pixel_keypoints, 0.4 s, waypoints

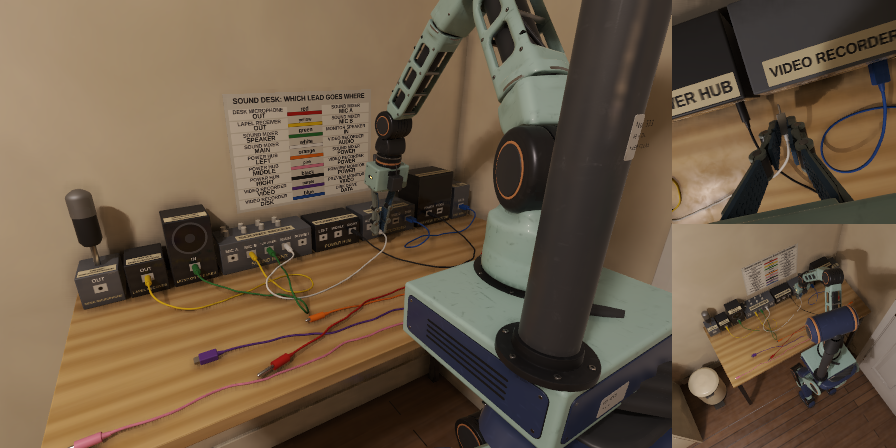R 119 6 1007, -6 86 50, 89 -18 42, 12. Base. Camera 437, -2 -93 -36

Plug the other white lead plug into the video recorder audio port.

R546444509538504510545502507 B500500500
